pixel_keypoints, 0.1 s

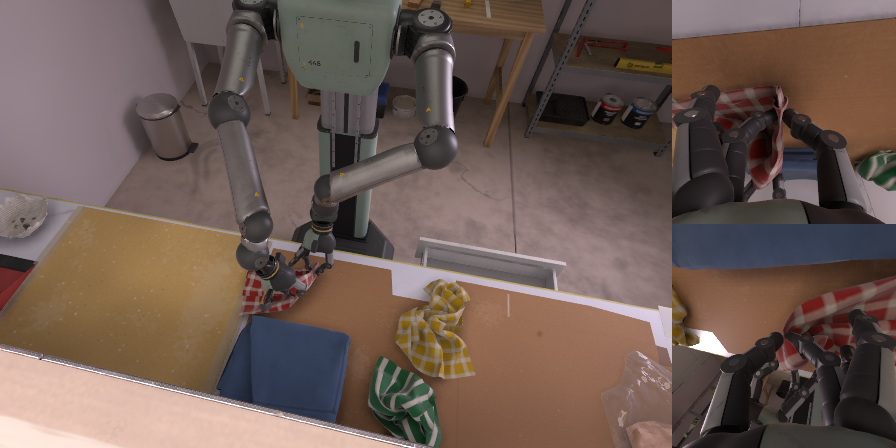R -112 189 1158, 35 51 79, -92 3 39, 0, tips 0 -9 146, 23 77 145, 0 8 148, -23 77 146. L -59 137 1261, -13 83 55, 93 29 -22, 0, tips 0 6 144, 23 -77 145, 0 -11 147, -23 -84 143. Base. Camera 1979, 1 -61 -79

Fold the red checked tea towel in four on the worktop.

R439573497462600497456599497t500527484i500500501m500460473r500501500 L484516495483566496476563496t500478487i500500500m500538476r500495497 B500500500
